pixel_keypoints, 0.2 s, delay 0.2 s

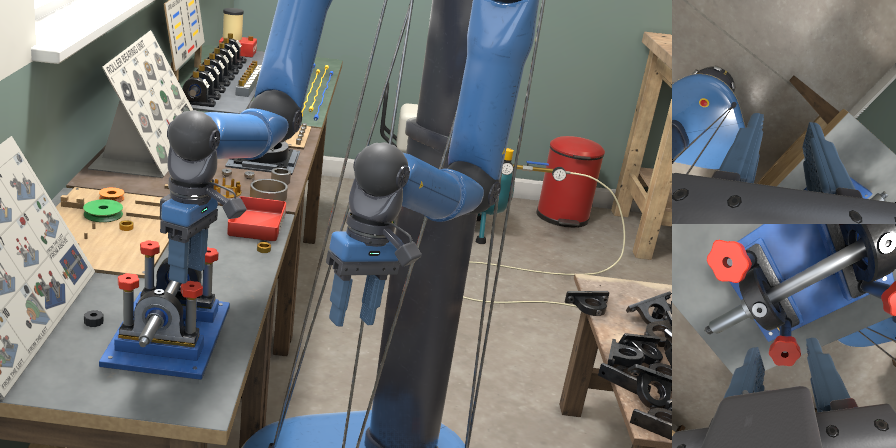R -239 71 1425, -11 91 39, 37 -33 87, 44. L 24 133 1303, -17 94 31, -89 -1 -46, 40. Base. Camera 832, 9 -91 -41

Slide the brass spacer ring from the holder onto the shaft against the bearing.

R325365521299475509327469508 L531519500 B500500500
